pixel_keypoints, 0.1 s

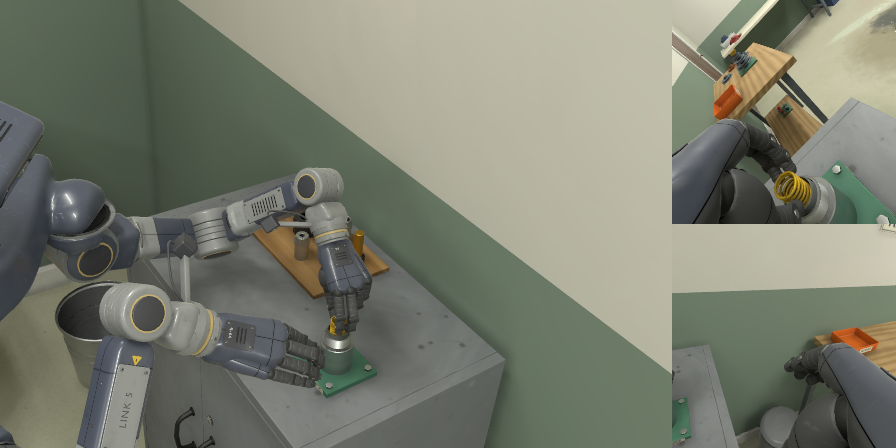R -83 178 1133, 19 43 88, 98 0 -21, 96, tips 15 -12 123, 21 106 124, 4 106 125, -13 107 122, -28 104 102. L 5 168 1439, 3 89 45, -37 -41 83, 23, tips 15 -28 124, 23 -66 125, 6 -65 125, -10 -42 56, -22 -41 51. Base. Camera 1079, 6 -82 -58

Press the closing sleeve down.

R415650500399690500480694500 L500555501498638497504650505t500497500i500502500m500501500r500500500l500499500
